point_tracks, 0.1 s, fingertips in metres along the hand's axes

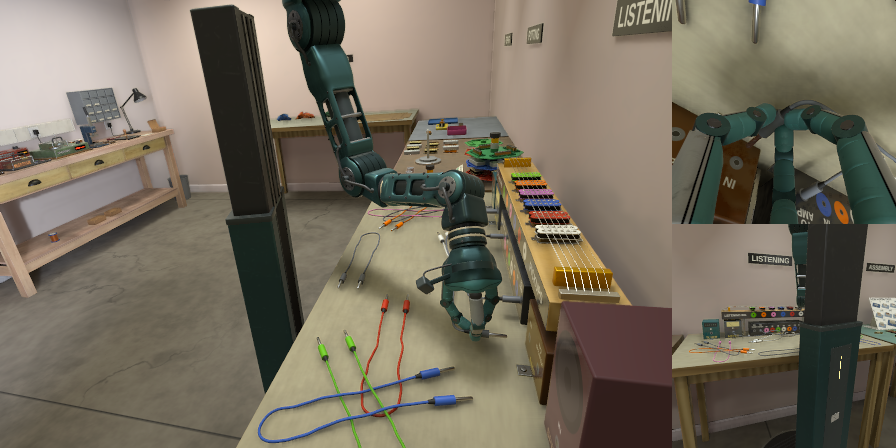R 244 182 695, 17 92 36, 13 -38 92, 7, tips 0 -17 153, 8 5 149, -8 4 150. Base. Camera 505, -10 -92 -38
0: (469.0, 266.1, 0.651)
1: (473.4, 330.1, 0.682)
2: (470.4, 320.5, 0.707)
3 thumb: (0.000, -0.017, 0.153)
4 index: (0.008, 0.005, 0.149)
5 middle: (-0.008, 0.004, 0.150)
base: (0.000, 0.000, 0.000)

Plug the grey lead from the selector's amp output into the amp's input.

0: (471.2, 266.3, 0.650)
1: (475.6, 329.0, 0.685)
2: (473.1, 322.0, 0.703)
3 thumb: (0.000, 0.005, 0.141)
4 index: (-0.007, -0.004, 0.138)
5 middle: (0.011, -0.006, 0.137)
